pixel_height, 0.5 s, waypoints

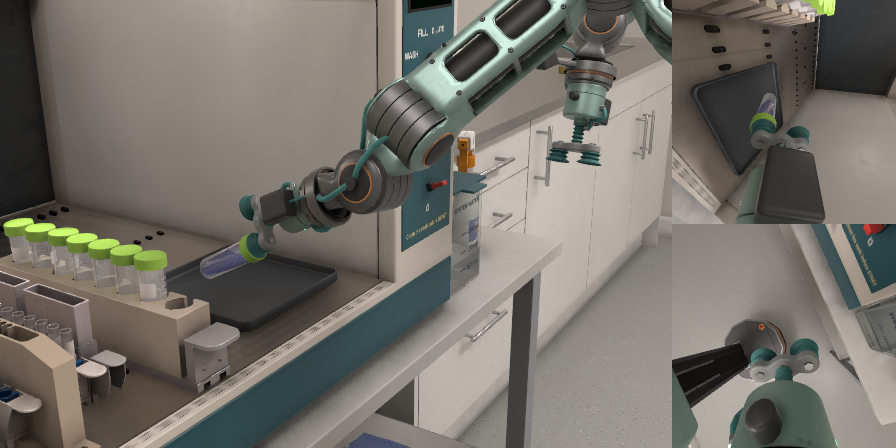R 318 295 1112, -21 93 -31, -70 8 71, 40. L -111 332 975, -77 43 47, -16 -85 50, 0. Camera 447, -1 32 95, 100 2 0

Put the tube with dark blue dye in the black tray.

R572161152 L254244087544488508500
